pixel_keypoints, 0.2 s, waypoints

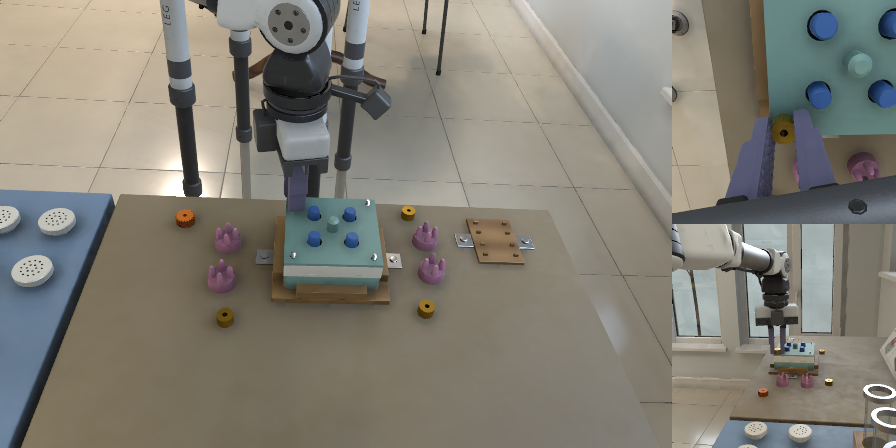R -50 -36 642, -7 72 69, 25 69 -68, 16. Base. Camera 489, 8 -72 -69

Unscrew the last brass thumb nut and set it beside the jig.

R460326500450444494466465507
